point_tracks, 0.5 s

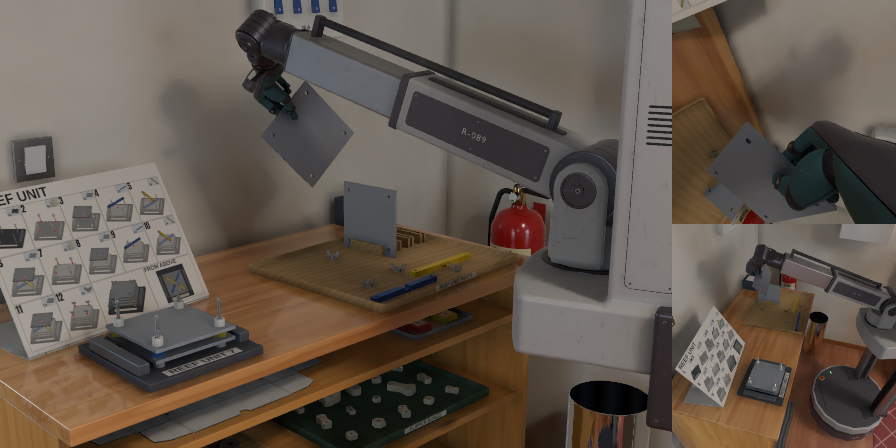R -93 -228 1931, 64 62 46, -59 0 81, 0, tips 16 43 120, 24 57 122, 7 57 123, -8 29 71, -16 30 62. Base. Camera 627, -1 -97 -25
0: (251.5, 74.5, 1.876)
1: (293.1, 113.6, 1.923)
2: (287.8, 114.6, 1.939)
3: (0.016, 0.043, 0.120)
4: (0.024, 0.057, 0.122)
5: (0.007, 0.057, 0.123)
6: (-0.008, 0.029, 0.071)
7: (-0.016, 0.030, 0.062)
base: (0.000, 0.000, 0.000)

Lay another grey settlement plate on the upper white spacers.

0: (217.8, 102.6, 1.755)
1: (263.3, 126.1, 1.837)
2: (255.8, 129.9, 1.847)
3: (0.022, 0.080, 0.092)
4: (0.020, 0.037, 0.113)
5: (0.004, 0.032, 0.107)
6: (-0.009, 0.029, 0.069)
7: (-0.015, 0.030, 0.064)
